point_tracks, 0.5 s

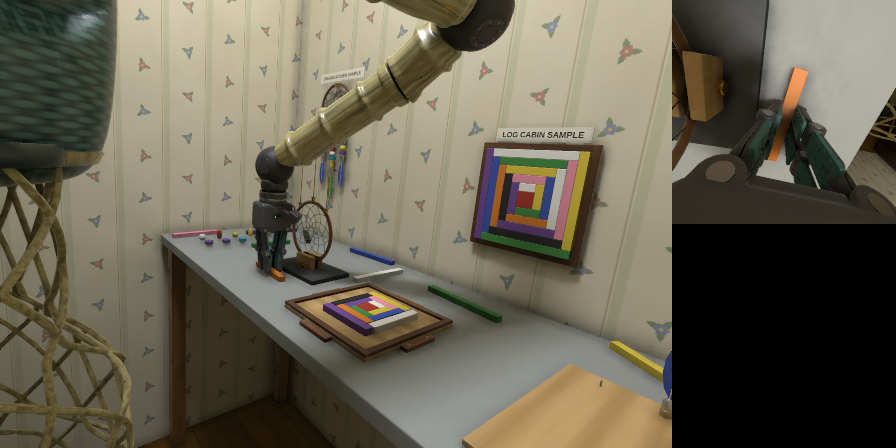R -158 93 867, -8 98 19, -81 5 -59, 15. Camera 289, 8 -98 -18
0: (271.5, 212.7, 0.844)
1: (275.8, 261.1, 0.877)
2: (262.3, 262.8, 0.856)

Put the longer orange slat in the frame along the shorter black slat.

0: (275.5, 205.9, 0.832)
1: (276.8, 255.7, 0.860)
2: (269.4, 256.7, 0.847)
